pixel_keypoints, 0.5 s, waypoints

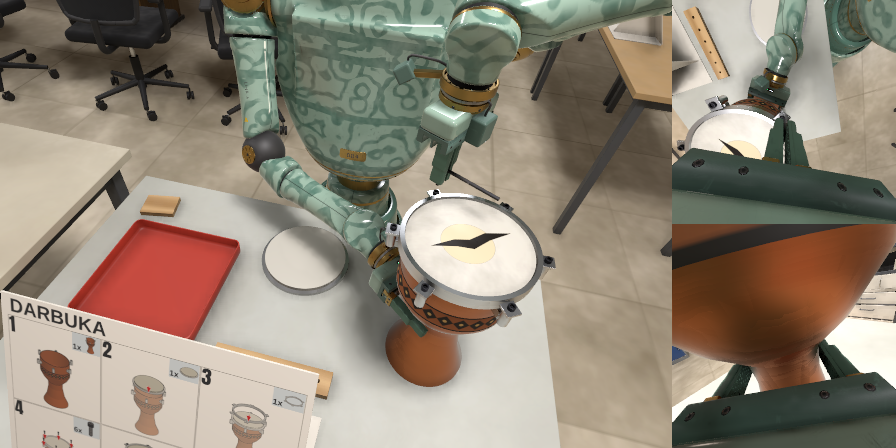R 174 152 702, 59 68 -44, -80 41 -44, 82. L 155 -75 615, -5 68 73, 69 -50 52, 4. Base. Camera 732, 5 -69 -72

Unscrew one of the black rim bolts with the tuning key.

R555557502619613497581653503 L624320508606423505598432509 B500500500
